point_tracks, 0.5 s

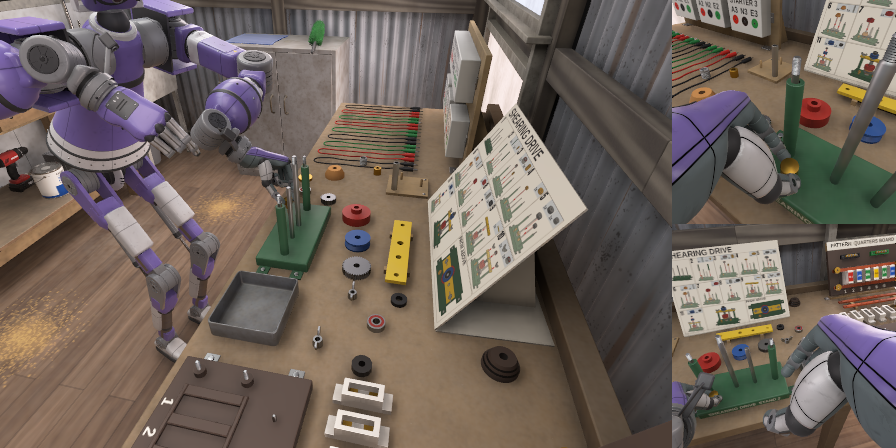R -276 -143 705, 38 42 83, 75 38 -54, 26, tips 15 19 124, 15 75 125, 7 43 75, -10 40 66. L -113 -61 897, 35 93 10, -79 35 -50, 7, tips 15 -31 124, 15 -61 125, 7 -45 63, -10 -43 56. Base. Camera 529, 0 -82 -58
0: (130.6, 100.0, 0.606)
1: (177.5, 141.4, 0.718)
2: (191.0, 148.2, 0.693)
3: (0.015, 0.019, 0.124)
4: (0.015, 0.075, 0.125)
5: (0.007, 0.043, 0.075)
6: (-0.010, 0.040, 0.066)
10: (267.2, 147.7, 0.885)
11: (281.3, 198.5, 0.890)
12: (291.2, 194.8, 0.904)
13: (0.015, -0.031, 0.124)
14: (0.015, -0.061, 0.125)
15: (0.007, -0.045, 0.063)
16: (-0.010, -0.043, 0.056)
base: (0.000, 0.000, 0.000)

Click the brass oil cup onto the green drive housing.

3: (0.015, 0.018, 0.124)
10: (267.6, 152.3, 0.891)
11: (283.0, 202.3, 0.898)
12: (290.2, 199.5, 0.909)
13: (0.016, -0.042, 0.121)
14: (0.017, -0.050, 0.122)
